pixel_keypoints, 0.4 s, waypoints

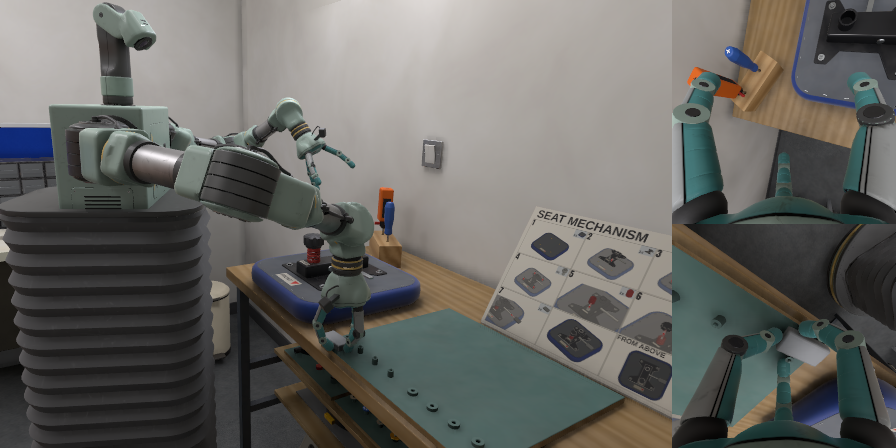R 16 234 943, -3 97 24, -58 -21 79, 38, tips 0 -11 147, 24 14 147, -37 20 147. L -23 -141 1464, 52 86 -3, -37 20 -91, 142, tips 0 82 147, 71 -41 147, -71 -41 147. Base. Camera 479, 3 -97 -24

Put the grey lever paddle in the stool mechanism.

R509590500515684503500668497t500505500i496498499m504498499 L472380500 B500500500
